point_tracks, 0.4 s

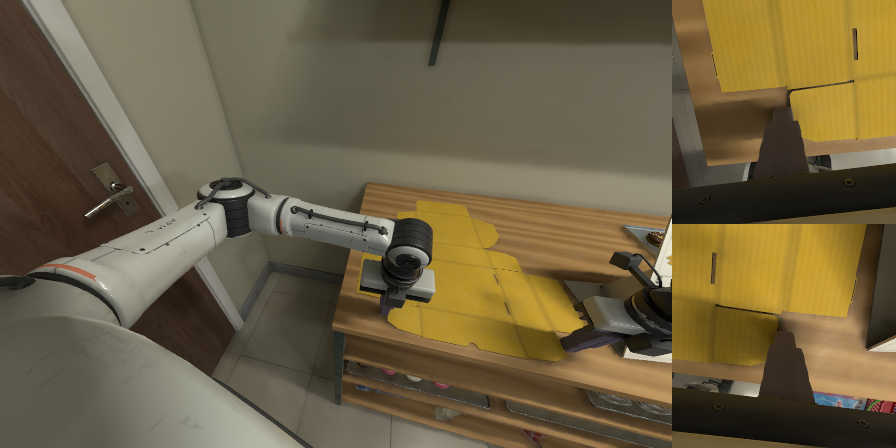R 489 251 473, 4 66 75, 98 13 -16, 0. L 114 199 534, 1 65 76, 98 14 -14, 0. Base. Head 28 41. Camera 1341, 0 -75 -66
0: (622.2, 324.9, 0.383)
1: (564.0, 342.2, 0.475)
2: (575.0, 344.3, 0.471)
10: (392.6, 284.5, 0.443)
11: (387.8, 308.2, 0.532)
12: (379.2, 306.6, 0.535)
base: (0.000, 0.000, 0.000)
head: (0.484, 0.716)

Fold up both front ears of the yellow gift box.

0: (628.0, 309.8, 0.359)
1: (564.7, 330.9, 0.451)
2: (576.4, 333.1, 0.448)
10: (406.4, 272.8, 0.412)
11: (399.8, 300.3, 0.501)
12: (390.6, 298.6, 0.504)
